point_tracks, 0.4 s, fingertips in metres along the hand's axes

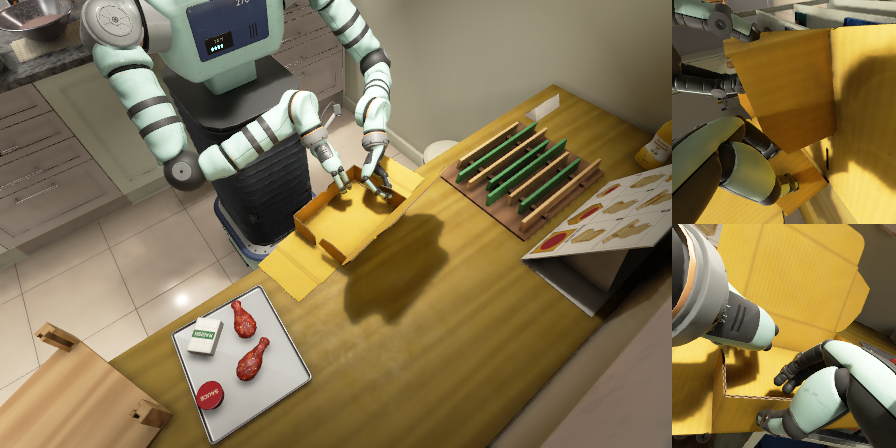R 21 -105 872, 38 52 77, 27 73 -63, 30, tips 14 18 104, 18 60 106, 4 61 105. L 125 -70 851, 61 78 13, 69 -61 39, 0, tips 8 -33 103, 17 -42 105, 1 -42 105. Base. Camera 1445, -3 -57 -82
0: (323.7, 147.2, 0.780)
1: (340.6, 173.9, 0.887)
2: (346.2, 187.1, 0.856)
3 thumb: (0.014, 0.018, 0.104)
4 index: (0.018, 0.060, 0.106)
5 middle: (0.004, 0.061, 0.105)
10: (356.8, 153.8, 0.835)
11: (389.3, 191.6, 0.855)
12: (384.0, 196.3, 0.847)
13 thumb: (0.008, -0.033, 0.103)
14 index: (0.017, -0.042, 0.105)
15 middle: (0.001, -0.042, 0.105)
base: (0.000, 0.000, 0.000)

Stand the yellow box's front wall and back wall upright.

0: (324.3, 148.5, 0.779)
1: (342.2, 177.6, 0.881)
2: (345.7, 185.9, 0.861)
3 thumb: (0.017, 0.027, 0.103)
5 middle: (0.004, 0.061, 0.106)
10: (355.9, 158.5, 0.851)
11: (388.3, 195.3, 0.869)
12: (383.1, 200.0, 0.861)
13 thumb: (0.016, -0.057, 0.091)
14 index: (0.016, -0.024, 0.096)
15 middle: (0.004, -0.035, 0.101)
